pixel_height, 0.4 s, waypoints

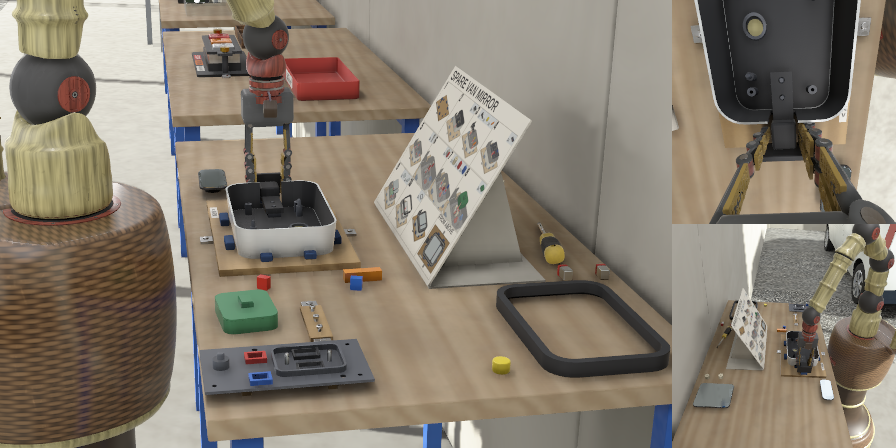R -123 607 1944, 0 100 2, -98 0 -17, 45. Base. Camera 658, 0 33 94, 100 -1 0

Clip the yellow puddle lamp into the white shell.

R268161095500500500500 B500500500
